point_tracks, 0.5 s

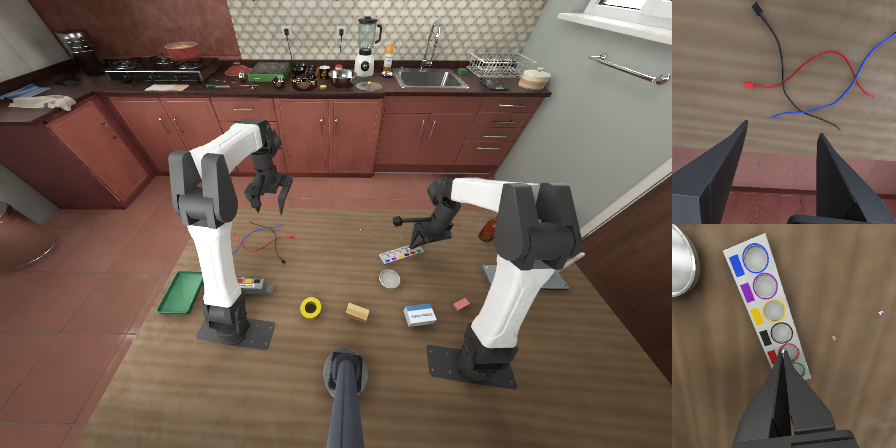R 255 76 753, -12 68 72, -22 -73 65, 3. L -217 -44 732, 0 67 75, -99 -10 9, 75. Camera 643, 0 -66 -75
0: (425.5, 221.0, 0.666)
1: (412.4, 248.3, 0.746)
2: (409.4, 243.0, 0.760)
10: (259.3, 179.7, 0.643)
11: (254.5, 208.1, 0.736)
12: (282.6, 210.9, 0.728)

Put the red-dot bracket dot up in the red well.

0: (424.5, 222.2, 0.676)
1: (411.4, 248.5, 0.756)
2: (408.9, 243.8, 0.769)
10: (259.3, 179.7, 0.642)
11: (254.5, 208.1, 0.736)
12: (282.6, 210.9, 0.728)
